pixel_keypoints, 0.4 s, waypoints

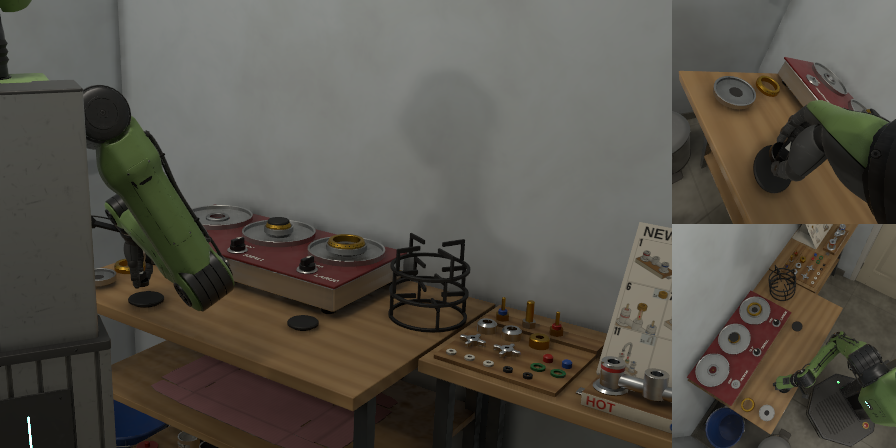R -429 118 1939, -2 95 31, 10 -31 95, 30, tips 15 24 124, 24 68 125, 6 70 125, -10 42 56. Base. Camera 1559, 2 -95 -30

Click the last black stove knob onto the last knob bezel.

R321445561320522564328515555t501511498i499494499m500495499r500500500 B500500500
